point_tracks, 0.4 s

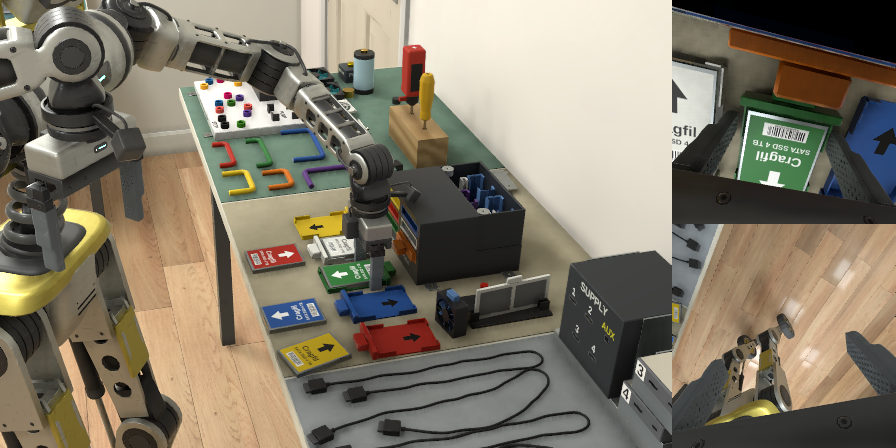R -256 9 1008, -1 86 51, -51 43 -74, 110. L 56 81 1683, -1 86 50, 27 49 -83, 83. Base. Camera 931, 1 -86 -50
0: (80.0, 128.7, 0.947)
1: (135.4, 206.0, 1.056)
2: (49.6, 259.7, 0.959)
10: (368.6, 209.8, 1.623)
11: (375.5, 284.2, 1.640)
12: (358.4, 253.7, 1.726)
base: (0.000, 0.000, 0.000)

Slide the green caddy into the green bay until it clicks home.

10: (368.6, 207.2, 1.619)
11: (374.0, 278.3, 1.647)
12: (359.9, 253.9, 1.714)
